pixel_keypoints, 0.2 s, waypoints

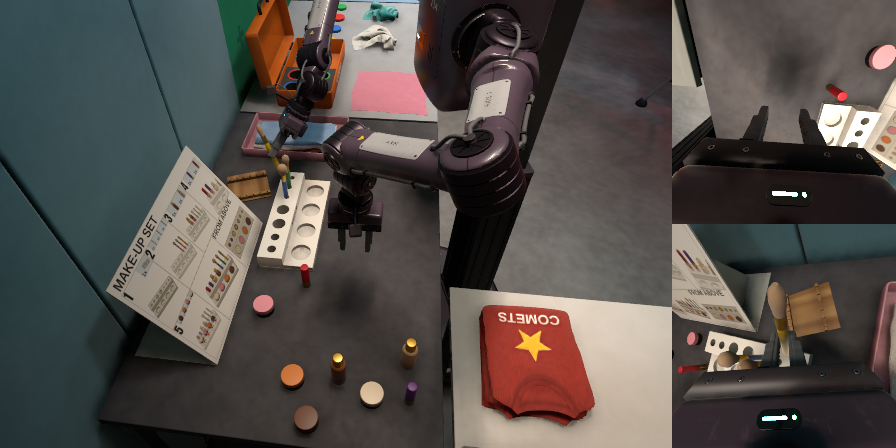R -175 -200 1301, -54 78 32, -15 -46 87, 12. L 43 46 1038, 3 67 74, -99 -7 10, 44. Base. Camera 963, -3 -67 -74

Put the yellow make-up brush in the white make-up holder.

R465337502442393502440387495 B500500500
